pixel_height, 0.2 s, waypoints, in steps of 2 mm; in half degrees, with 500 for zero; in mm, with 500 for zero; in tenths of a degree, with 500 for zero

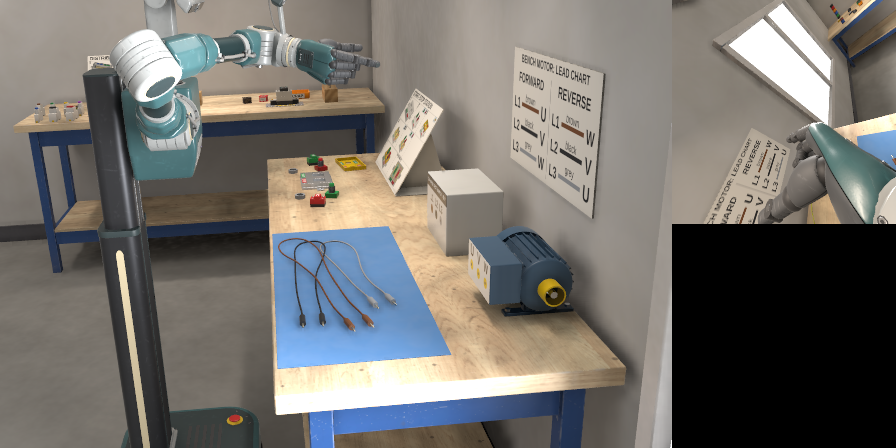R 53 173 1523, 96 10 28, 26 18 -95, 72, tips 15 -12 123, 16 105 124, 6 43 74, -10 40 67, -22 39 60. Base. Camera 1502, -1 33 94, 100 4 0

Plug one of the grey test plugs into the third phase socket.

R364055665500500500499t500500500i500500500m500500500r500500500l500500500 B498498499
